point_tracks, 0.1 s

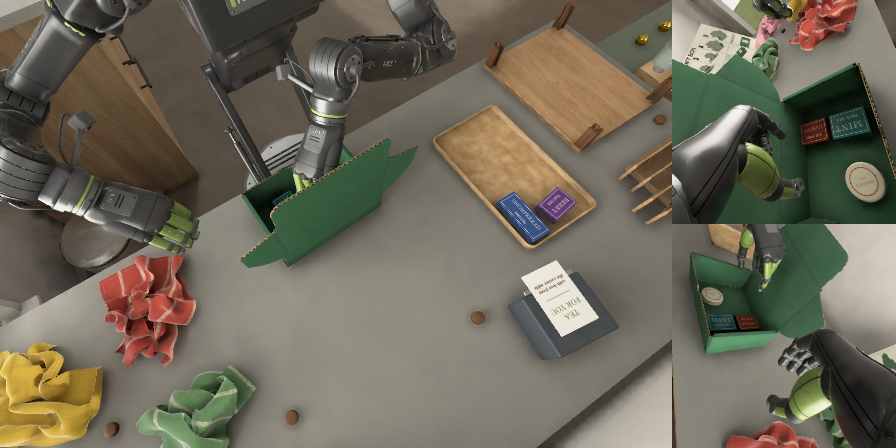R -278 5 634, 14 39 91, 97 12 -20, 41, tips 15 19 124, 21 75 125, 4 75 125, -13 76 122, -27 78 109. L -27 -76 698, 21 47 86, 52 -79 31, 39, tips 15 -9 125, 15 -83 125, 6 -44 74, -10 -40 66, -22 -39 60. Base. Camera 741, -6 -39 -92
0: (130.5, 193.7, 0.525)
1: (160.0, 223.8, 0.641)
2: (191.2, 227.9, 0.628)
3: (0.015, 0.019, 0.124)
4: (0.021, 0.075, 0.125)
5: (0.004, 0.075, 0.125)
6: (-0.013, 0.076, 0.122)
7: (-0.027, 0.078, 0.109)
10: (303.4, 141.8, 0.595)
11: (329.2, 171.7, 0.707)
12: (312.6, 195.2, 0.688)
13: (0.015, -0.009, 0.125)
14: (0.015, -0.083, 0.125)
15: (0.006, -0.044, 0.074)
16: (-0.010, -0.040, 0.066)
17: (-0.022, -0.039, 0.060)
base: (0.000, 0.000, 0.000)

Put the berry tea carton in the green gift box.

0: (130.5, 193.3, 0.525)
1: (160.1, 223.6, 0.641)
2: (191.3, 227.7, 0.628)
3: (0.015, 0.018, 0.124)
5: (0.004, 0.076, 0.125)
7: (-0.028, 0.078, 0.109)
10: (329.4, 124.8, 0.603)
11: (350.1, 155.0, 0.716)
12: (337.8, 179.2, 0.697)
13: (0.015, -0.010, 0.125)
14: (0.015, -0.084, 0.126)
15: (0.006, -0.043, 0.074)
17: (-0.021, -0.039, 0.060)
